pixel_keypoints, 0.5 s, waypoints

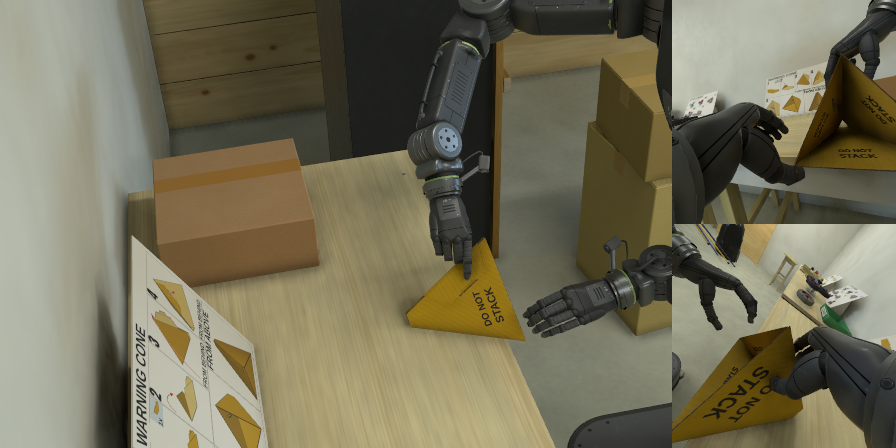R 210 66 1646, 18 86 48, 5 48 -87, 14, tips 13 26 104, 12 68 105, 6 38 54, -8 36 48, -18 35 43. L 329 148 1613, -70 49 52, 62 5 78, 49, tips 12 -8 104, 18 -70 105, 3 -69 105, -10 -70 102, -23 -72 92. Base. Camera 1144, -8 -80 -59

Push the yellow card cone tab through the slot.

R609459495616544497621564495t500497500i500503500m500500500r500500500l501499500 L769593452717648458692651445t500510500i500490500m500488500r500489500l500490497 B500500500
